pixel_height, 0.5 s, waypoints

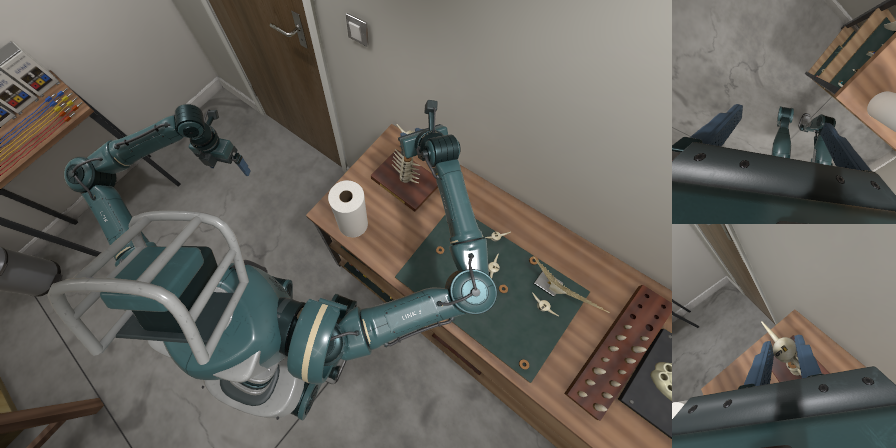R 100 761 556, -21 66 72, 96 0 28, 31. L -433 780 510, 0 100 0, 95 0 -30, 110. Base. Camera 1032, -13 92 37, 99 14 0

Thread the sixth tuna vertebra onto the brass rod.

R408150190500500500495 L228166252
